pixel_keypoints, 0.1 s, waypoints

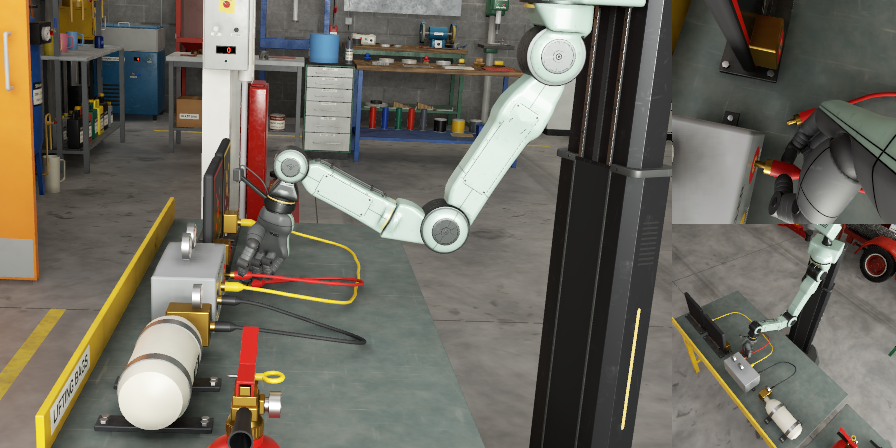R -195 116 1854, -43 82 -39, 11 47 87, 5, tips 20 38 129, 24 70 131, 8 55 75, -14 52 67. Base. Camera 632, 5 -97 -25

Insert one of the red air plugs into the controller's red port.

R431513500404580501405586498t504517493i503484491m500499500r500500501 B500500500
